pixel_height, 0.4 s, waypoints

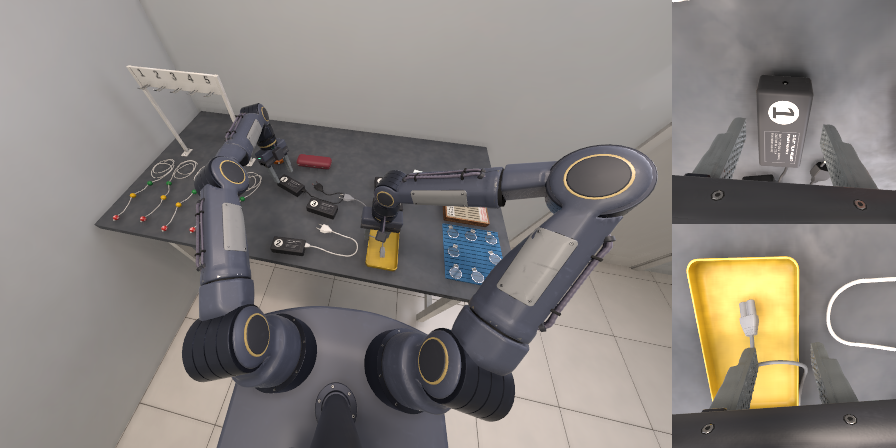R 125 622 352, -3 100 -1, -99 -3 14, 45. L -206 629 636, 24 95 -18, 59 0 80, 63. Camera 689, 0 84 54, 100 0 0

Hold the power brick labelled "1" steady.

R357220080497553506500 L281173058502497503500
